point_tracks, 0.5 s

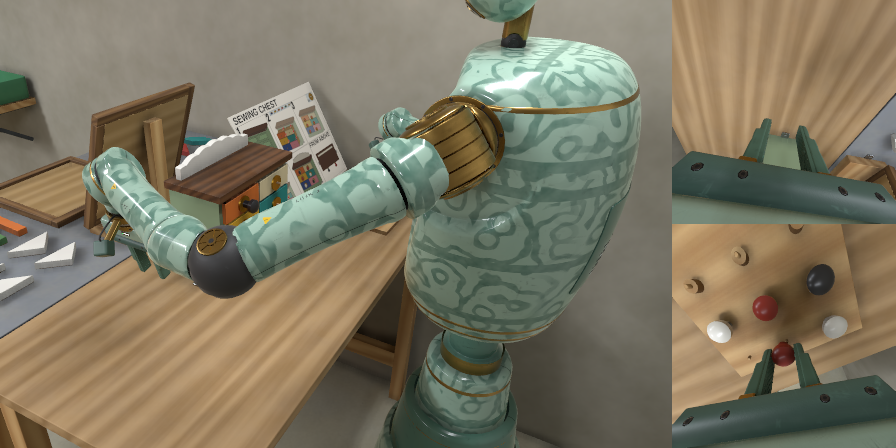R 154 -66 1480, 0 89 45, 66 -34 68, 28. L -332 79 990, 7 73 68, -89 -26 37, 35. Base. Camera 716, 5 -87 -49
0: (393.7, 157.1, 1.426)
1: (386.3, 201.6, 1.464)
2: (396.5, 196.2, 1.496)
10: (131.9, 217.7, 0.908)
11: (141.4, 262.0, 1.000)
12: (164.8, 270.7, 0.980)
base: (0.000, 0.000, 0.000)

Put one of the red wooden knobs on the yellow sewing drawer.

0: (390.1, 160.5, 1.338)
1: (372.1, 200.2, 1.400)
2: (376.4, 198.0, 1.414)
10: (131.9, 217.8, 0.908)
11: (141.3, 262.1, 0.999)
12: (164.8, 270.8, 0.979)
